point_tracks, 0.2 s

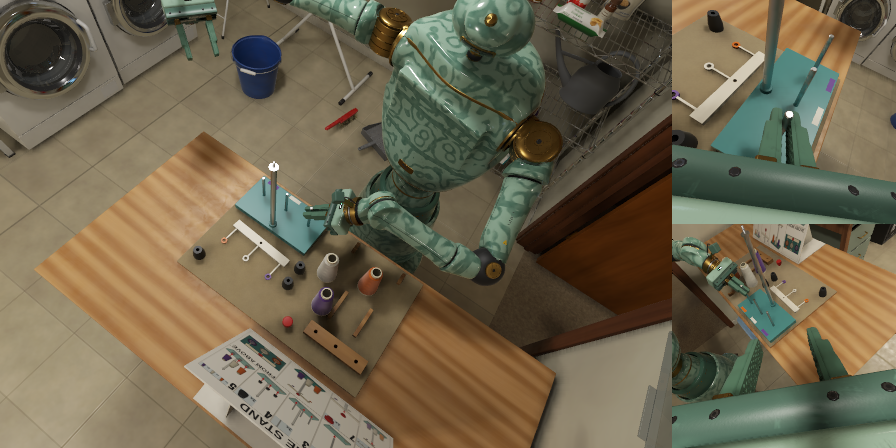R -310 -399 907, 24 95 20, -91 29 -31, 50. L -70 -30 1023, -86 1 50, 27 -83 48, 7. Base. Camera 994, 15 -46 -88
0: (185.3, -3.8, 0.883)
1: (216.5, 49.0, 0.918)
2: (185.9, 53.7, 0.896)
10: (348.8, 210.6, 0.962)
11: (309.9, 207.6, 1.029)
12: (306.8, 215.9, 1.016)
base: (0.000, 0.000, 0.000)

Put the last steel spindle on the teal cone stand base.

0: (185.2, -3.8, 0.883)
1: (216.5, 49.1, 0.918)
2: (185.9, 53.7, 0.896)
10: (348.4, 211.9, 0.968)
11: (309.4, 209.9, 1.033)
12: (307.0, 216.1, 1.024)
